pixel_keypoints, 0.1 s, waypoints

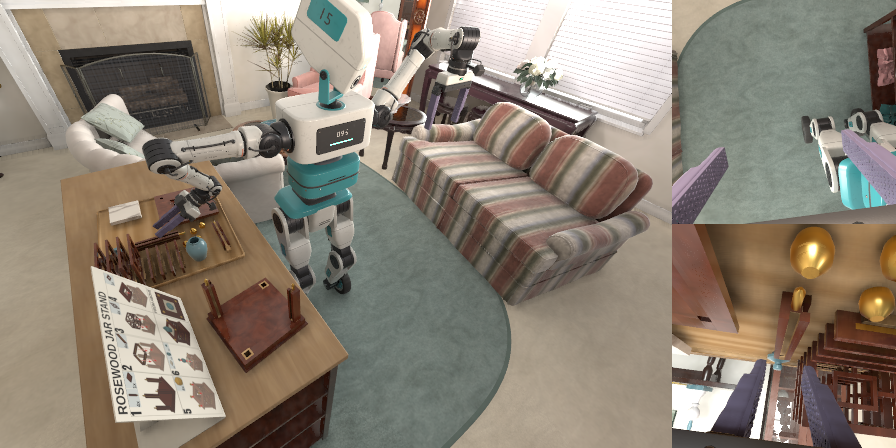R -670 22 1177, -76 65 -3, 52 59 -61, 40. L 376 -363 1104, -6 74 67, -83 34 -45, 128. Base. Camera 1716, 6 -74 -67

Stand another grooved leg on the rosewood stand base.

R350487519325509519328523520 L614294500 B500500500
